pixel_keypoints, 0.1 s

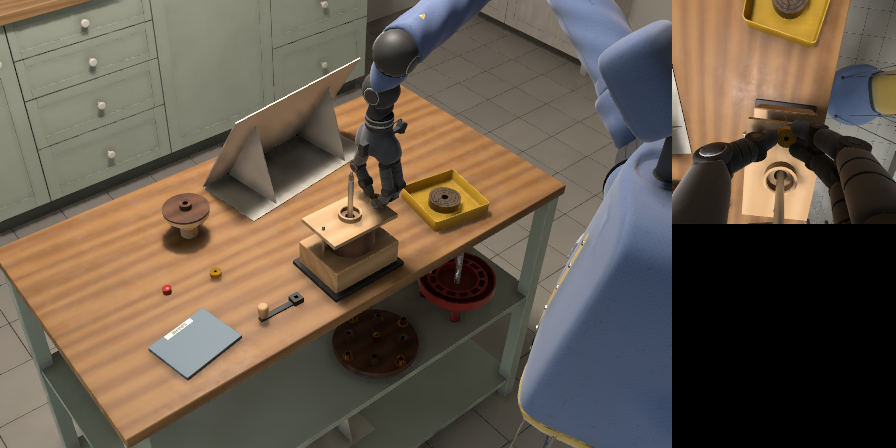R 86 -67 1790, -2 76 65, 67 49 -56, 13, tips 0 -18 175, 15 17 177, -15 18 177. Camera 2122, 1 -76 -64

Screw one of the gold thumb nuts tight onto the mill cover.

R540386500536450499539457501t500509497i500494498m500492497
